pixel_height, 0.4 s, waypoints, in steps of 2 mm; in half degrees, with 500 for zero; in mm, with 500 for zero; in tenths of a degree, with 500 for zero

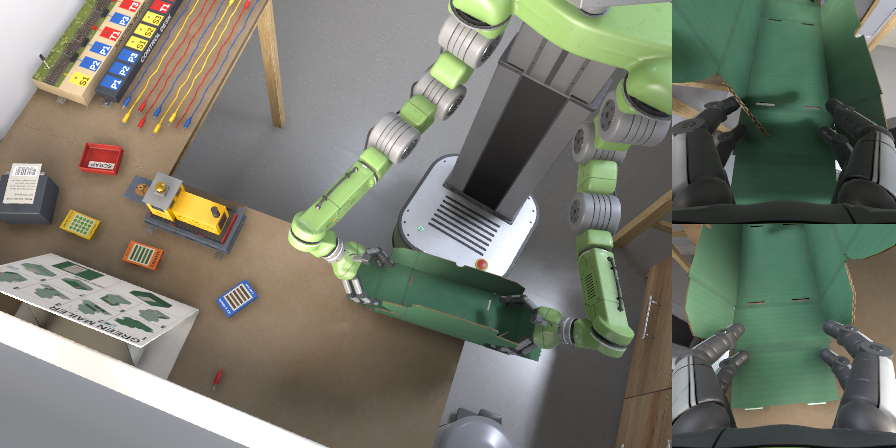R 130 1432 432, 69 67 -27, -37 0 -93, 87, tips 19 -52 147, 18 52 146, -18 52 146, -18 -52 146. L 432 1421 326, -70 67 26, 28 -7 96, 95, tips 18 54 147, 18 -57 146, -18 -54 146, -18 53 147. Base. Camera 2281, 2 92 38, 100 -2 0

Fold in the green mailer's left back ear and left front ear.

R377282419500500500501t500499500i500499500m500499501r500502501 L480315430502500499493t500500500i500508501m500500500r500500500 B500500500
